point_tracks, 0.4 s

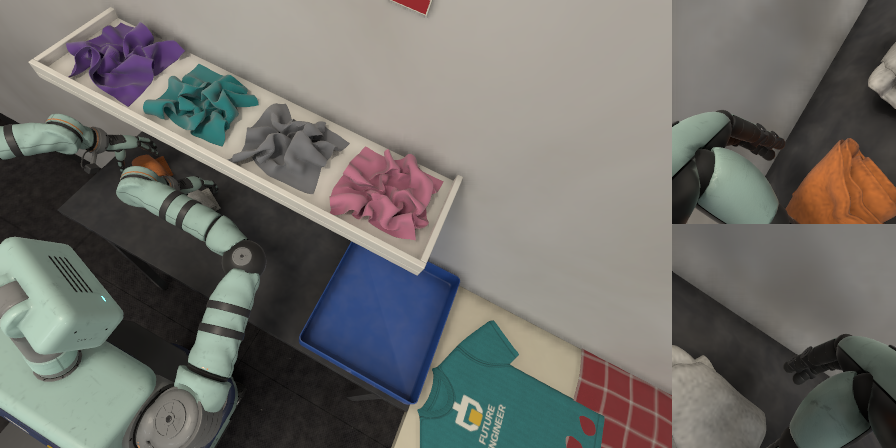R -379 -70 980, -7 42 90, 75 -57 33, 81, tips 13 -10 103, 18 89 104, 3 89 105. L -553 -180 1009, -6 41 91, -76 57 -31, 81, tips 13 10 103, 18 -89 104, 3 -89 105. Base. Camera 1776, 12 -45 -89
0: (182.5, 173.0, 0.871)
1: (179.7, 207.4, 0.963)
2: (212.1, 187.3, 0.996)
3: (0.013, -0.010, 0.103)
4: (0.018, 0.089, 0.104)
5: (0.003, 0.089, 0.105)
10: (117.2, 131.7, 0.900)
11: (121.1, 168.5, 0.994)
12: (154.4, 150.0, 1.025)
13: (0.013, 0.010, 0.103)
14: (0.018, -0.089, 0.104)
15: (0.003, -0.089, 0.105)
base: (0.000, 0.000, 0.000)

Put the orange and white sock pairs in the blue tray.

0: (177.7, 170.5, 0.873)
1: (175.2, 204.7, 0.966)
2: (207.8, 184.9, 0.998)
3: (0.012, -0.011, 0.103)
4: (0.018, 0.089, 0.105)
10: (117.3, 131.8, 0.900)
11: (121.2, 168.5, 0.993)
12: (154.6, 150.0, 1.024)
13: (0.013, 0.010, 0.104)
14: (0.018, -0.088, 0.104)
15: (0.003, -0.089, 0.106)
